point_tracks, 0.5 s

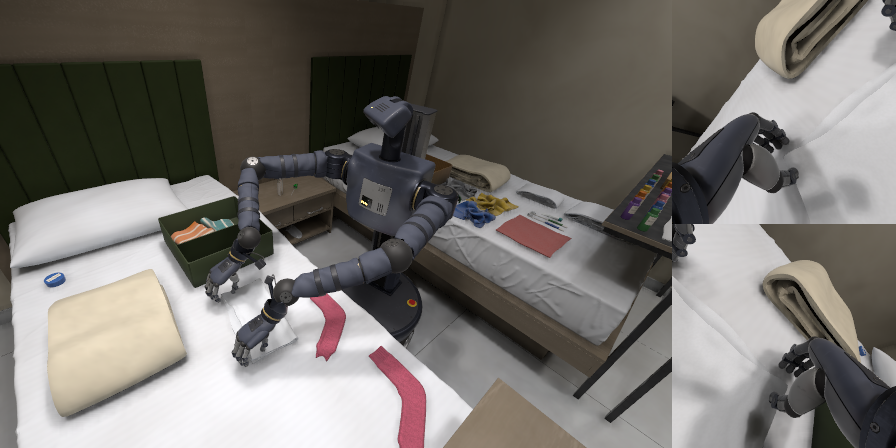R -378 241 1078, -14 79 60, -74 32 -59, 39, tips 16 20 124, 21 74 125, 4 74 125, -13 74 122, -28 76 109. L -239 368 912, -4 87 49, 88 -20 43, 38, tips 15 -20 124, 21 -74 125, 4 -73 125, -13 -74 122, -27 -76 109. Base. Camera 1437, 7 -83 -56
0: (221.8, 268.8, 1.006)
1: (232.5, 289.5, 1.096)
2: (216.2, 297.3, 1.061)
3: (0.016, 0.020, 0.124)
4: (0.021, 0.074, 0.125)
5: (0.004, 0.074, 0.125)
6: (-0.013, 0.074, 0.122)
7: (-0.028, 0.076, 0.109)
10: (248.5, 320.2, 0.854)
11: (262.1, 346.4, 0.925)
12: (242.2, 353.9, 0.899)
13: (0.015, -0.020, 0.124)
14: (0.021, -0.074, 0.125)
15: (0.004, -0.073, 0.125)
16: (-0.013, -0.074, 0.122)
17: (-0.027, -0.076, 0.109)
base: (0.000, 0.000, 0.000)

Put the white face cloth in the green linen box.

0: (224.0, 266.9, 1.010)
1: (228.8, 291.0, 1.088)
2: (212.1, 296.7, 1.048)
6: (-0.012, 0.074, 0.122)
10: (251.5, 319.0, 0.853)
11: (258.0, 348.6, 0.917)
12: (237.8, 354.1, 0.886)
13: (0.015, -0.019, 0.125)
14: (0.021, -0.074, 0.126)
15: (0.004, -0.074, 0.125)
16: (-0.013, -0.073, 0.121)
